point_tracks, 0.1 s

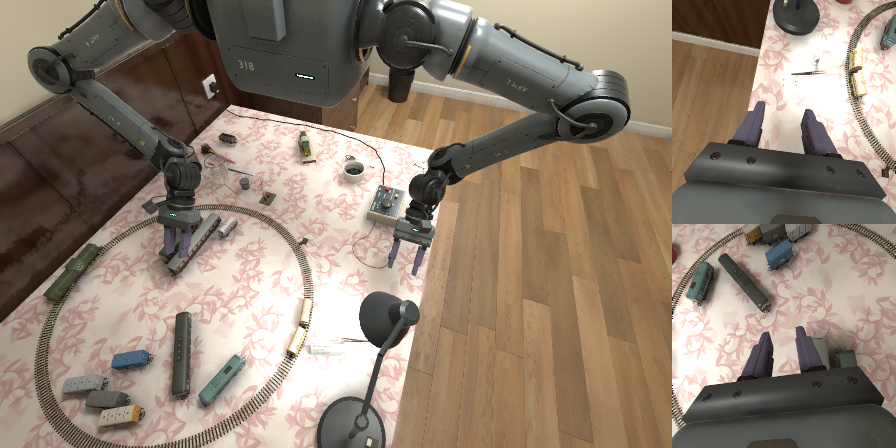R -441 74 842, -20 96 22, -96 -23 16, 34. L 176 111 801, -23 94 23, -94 -28 20, 52. Base. Camera 871, 1 -61 -79
0: (179.2, 207.9, 0.816)
1: (184.0, 252.3, 0.838)
2: (167.0, 247.5, 0.846)
10: (415.4, 222.1, 0.773)
11: (388.8, 261.1, 0.808)
12: (415.6, 269.5, 0.794)
base: (0.000, 0.000, 0.000)

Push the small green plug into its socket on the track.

0: (197.8, 210.3, 0.812)
1: (202.3, 254.6, 0.837)
2: (185.3, 249.5, 0.846)
10: (415.6, 222.1, 0.773)
11: (388.9, 261.1, 0.808)
12: (415.7, 269.5, 0.794)
